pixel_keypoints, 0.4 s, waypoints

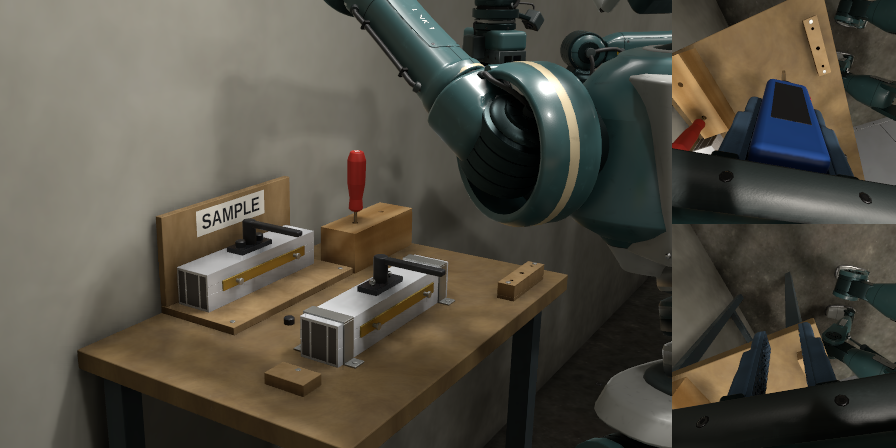R 402 -84 1462, 0 96 29, 71 21 -67, 28. L 240 -180 1338, 0 96 29, 36 27 -89, 42. Base. Camera 497, 0 -96 -29

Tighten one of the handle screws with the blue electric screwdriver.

R739320500 L656209500660329503644322497 B500500513
